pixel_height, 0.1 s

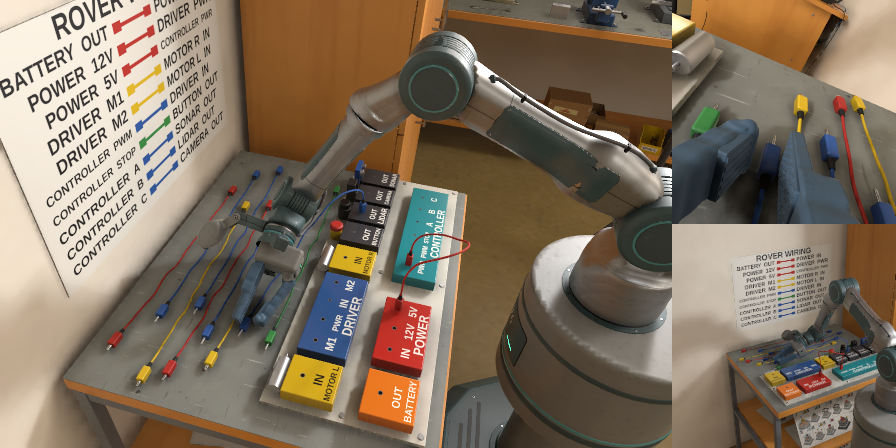R -126 704 570, -33 40 -86, -95 -13 30, 20. Base. Camera 726, 4 65 76, 100 -5 0

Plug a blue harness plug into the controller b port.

R243316019500500500500 B500500500
